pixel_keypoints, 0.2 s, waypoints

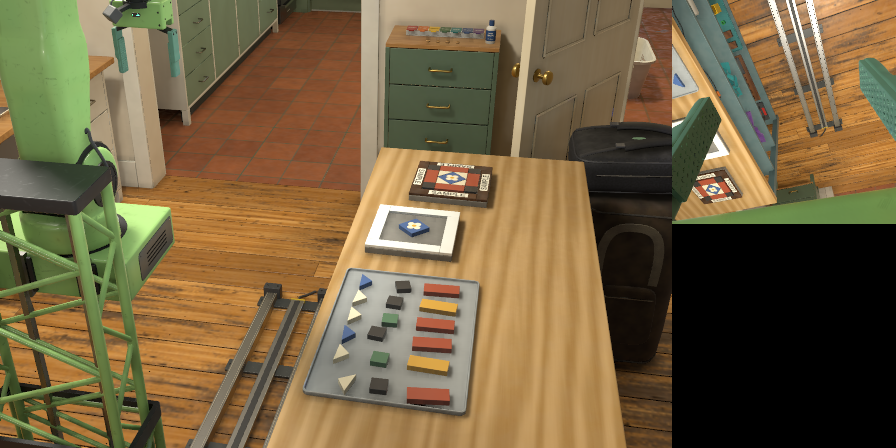R -378 -316 1626, 1 87 49, -97 -12 23, 104. Base. Camera 1886, -1 -87 -49

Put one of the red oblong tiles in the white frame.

hold
